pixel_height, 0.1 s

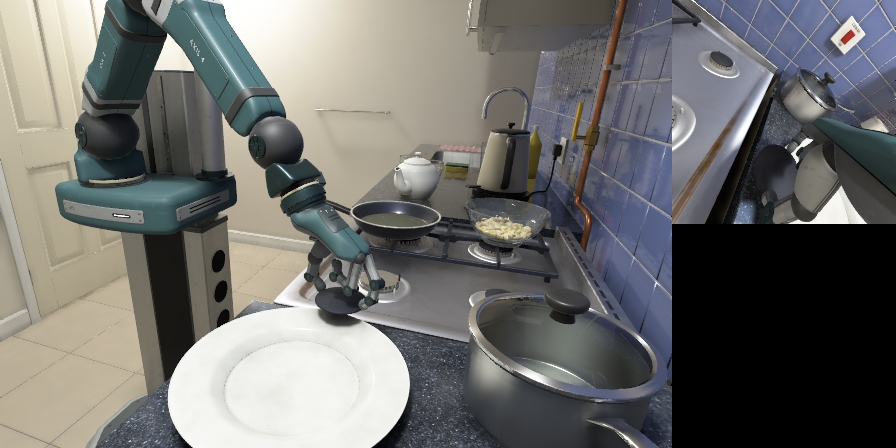R 12 287 504, -3 100 2, 80 3 -60, 41, tips 16 10 114, 15 87 114, 6 45 63. Camera 336, 1 33 95, 100 -2 0

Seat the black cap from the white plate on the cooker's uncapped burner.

R355281048501490500485t500511498i501485498m500500500
